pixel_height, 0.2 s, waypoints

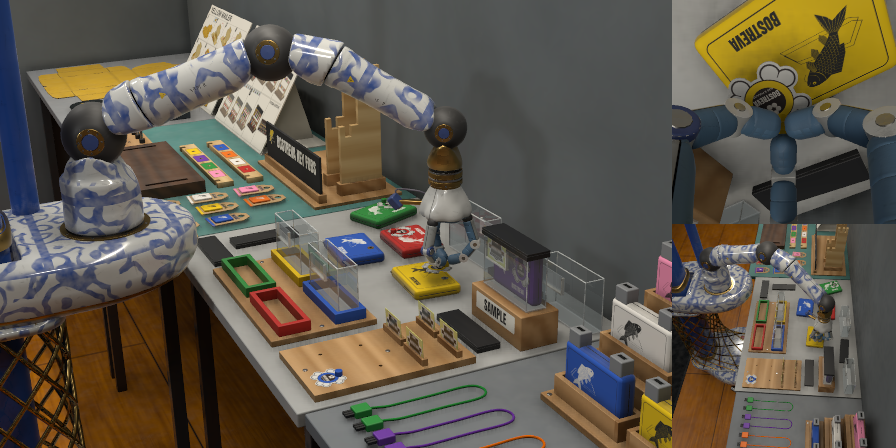R 169 730 1717, 0 100 0, 67 0 75, 6, tips 0 -11 133, 9 5 133, -10 5 133. Base. Camera 780, -1 35 94, 100 4 0

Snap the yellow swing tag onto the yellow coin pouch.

R444273030500500500494t500506496i490495493m510495493 B500500500
